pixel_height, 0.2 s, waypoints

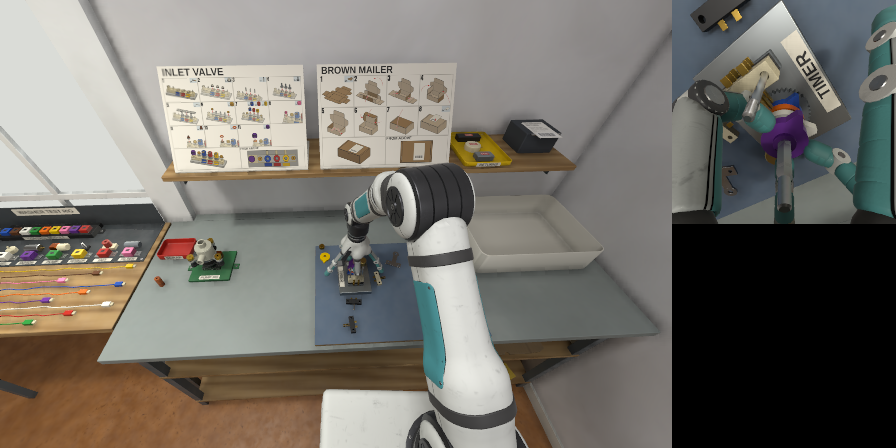R 67 780 576, 0 100 0, -7 0 100, 35, tips 0 -25 132, 100 -33 140, 15 21 132, -15 21 132, -92 -30 145. Base. Camera 857, 0 71 71, 100 0 0

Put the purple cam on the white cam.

R353264077500500500485t500501500i501500500m499499500r501499500l499500500 B500500500
